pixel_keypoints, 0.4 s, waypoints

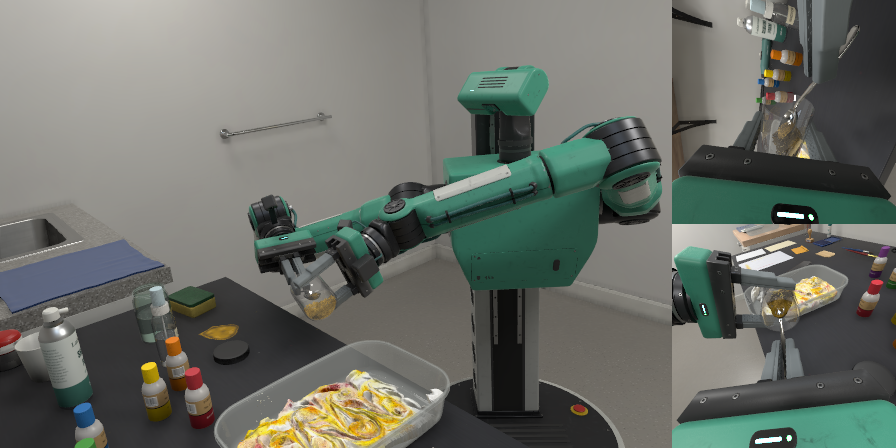R -63 112 928, 36 62 -70, -93 20 -30, 7. L -41 119 848, -76 57 -31, 42 79 44, 57. Camera 480, -10 -95 -29

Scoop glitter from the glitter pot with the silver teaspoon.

R445555529469598512458602515 L528543500482625495466586504
